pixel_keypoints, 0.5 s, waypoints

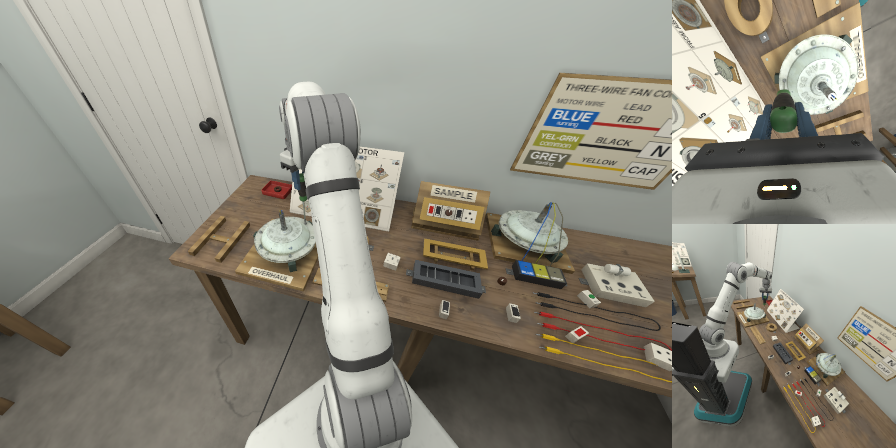R -111 -133 850, -1 73 68, -59 55 -59, 31. Base. Head -35 43. Camera 706, 0 -74 -68

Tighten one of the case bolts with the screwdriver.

R462385502462432499468442504 B500500500 E501500
